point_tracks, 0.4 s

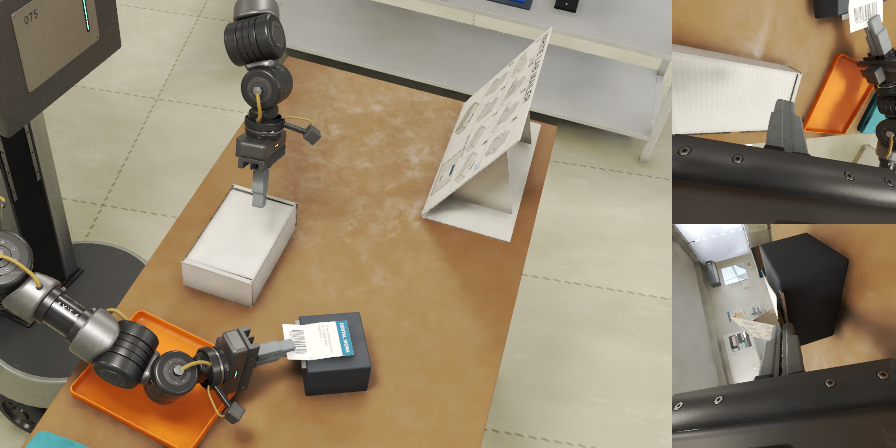R -84 209 1417, 84 -15 53, -26 74 62, 0. L -137 -43 1501, -10 92 39, -28 35 -90, 0. Base. Camera 2067, 7 -70 -71
0: (220.9, 363.8, 1.353)
1: (286.8, 343.2, 1.411)
2: (284.1, 351.0, 1.423)
10: (262.8, 134.6, 1.455)
11: (256.3, 200.7, 1.492)
12: (260.3, 197.1, 1.510)
base: (0.000, 0.000, 0.000)

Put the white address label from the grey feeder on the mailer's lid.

0: (220.4, 351.1, 1.328)
1: (287.4, 331.1, 1.386)
2: (284.6, 339.3, 1.399)
10: (263.1, 135.0, 1.454)
11: (256.5, 201.1, 1.492)
12: (260.6, 197.5, 1.510)
